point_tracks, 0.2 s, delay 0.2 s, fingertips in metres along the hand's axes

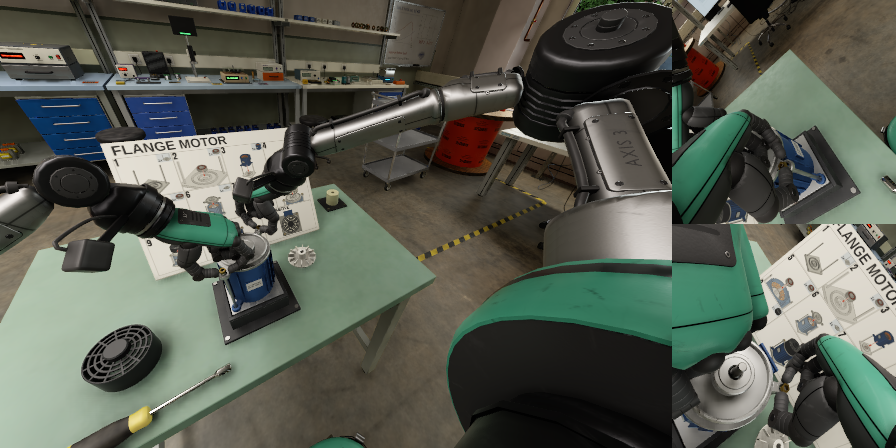R -167 13 488, -6 78 63, -88 -34 34, 5, tips 18 31 106, 19 58 108, 6 44 65, -10 40 58, -22 41 53. L -193 87 392, -8 77 63, -88 25 -42, 4, tips 17 -32 106, 18 -60 108, 7 -43 63, -9 -40 58, -22 -41 52. Base. Head -33 32. Camera 491, 8 -77 -63
0: (248.6, 179.4, 0.412)
1: (262.9, 231.0, 0.483)
2: (254.1, 227.0, 0.492)
3 thumb: (0.018, 0.031, 0.106)
4 index: (0.019, 0.058, 0.108)
5 middle: (0.006, 0.044, 0.065)
6 ring: (-0.010, 0.040, 0.058)
7 little: (-0.022, 0.041, 0.053)
10: (204.9, 219.0, 0.316)
11: (216.8, 275.0, 0.387)
12: (231.7, 270.3, 0.397)
13 thumb: (0.017, -0.032, 0.106)
14 index: (0.018, -0.060, 0.108)
15 middle: (0.007, -0.043, 0.063)
16 ring: (-0.009, -0.040, 0.058)
17 little: (-0.022, -0.041, 0.052)
base: (0.000, 0.000, 0.000)
head: (-0.584, 0.565)

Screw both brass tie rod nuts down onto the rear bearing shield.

0: (247.8, 179.2, 0.412)
1: (263.2, 228.8, 0.488)
2: (251.6, 229.1, 0.485)
3 thumb: (0.017, 0.033, 0.106)
4 index: (0.018, 0.060, 0.108)
5 middle: (0.006, 0.043, 0.072)
6 ring: (-0.010, 0.040, 0.063)
7 little: (-0.021, 0.039, 0.056)
10: (203.2, 219.2, 0.316)
11: (217.5, 277.5, 0.384)
12: (228.7, 267.8, 0.401)
13 thumb: (0.017, -0.033, 0.106)
14 index: (0.018, -0.062, 0.108)
15 middle: (0.007, -0.044, 0.071)
16 ring: (-0.009, -0.039, 0.062)
17 little: (-0.022, -0.039, 0.055)
